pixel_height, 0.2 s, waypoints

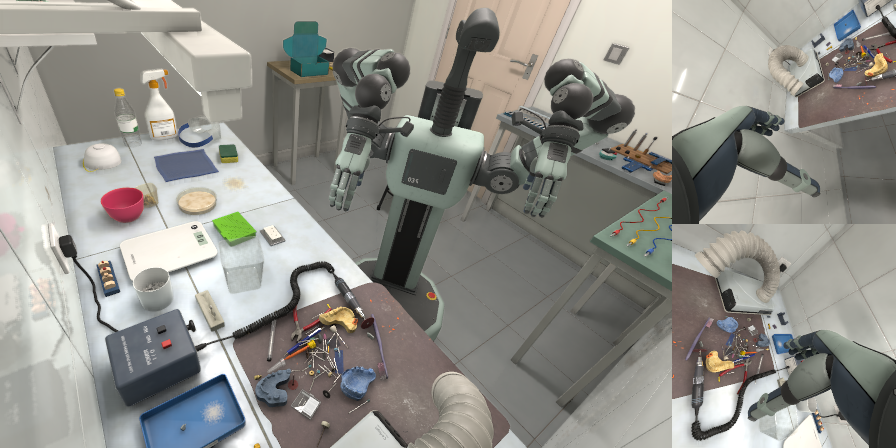R 78 405 609, 0 100 0, -34 0 -94, 81, tips 13 -10 103, 18 89 104, 3 90 105, -11 90 102. L 450 378 616, 0 100 0, 34 0 94, 81, tips 13 10 103, 18 -89 104, 3 -89 105, -11 -90 102. Base. Camera 728, 7 62 78, 99 -11 0

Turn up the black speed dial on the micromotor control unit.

R351192323500500500500 L528196350500500500500 B543464567
